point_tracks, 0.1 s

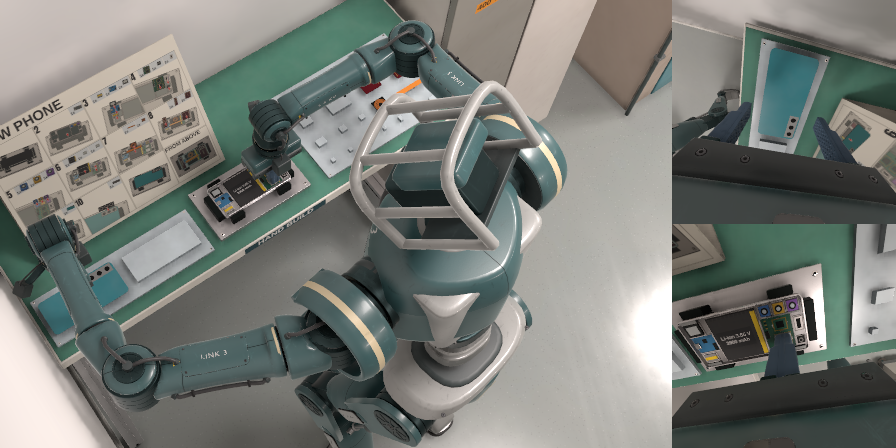R -127 -97 1924, -3 44 90, 80 -52 28, 0. L -482 113 1764, -4 44 90, -59 -73 34, 88. Base. Camera 1725, 4 -44 -90
0: (270.2, 144.5, 1.817)
1: (267.9, 177.6, 1.922)
2: (276.1, 172.6, 1.927)
10: (60.2, 257.5, 1.656)
11: (60.2, 262.4, 1.782)
12: (89.4, 306.1, 1.746)
base: (0.000, 0.000, 0.000)

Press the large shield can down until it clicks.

0: (270.5, 143.7, 1.815)
1: (268.3, 176.9, 1.920)
2: (276.5, 171.9, 1.926)
10: (60.1, 257.4, 1.656)
11: (60.1, 262.3, 1.782)
12: (89.3, 306.0, 1.745)
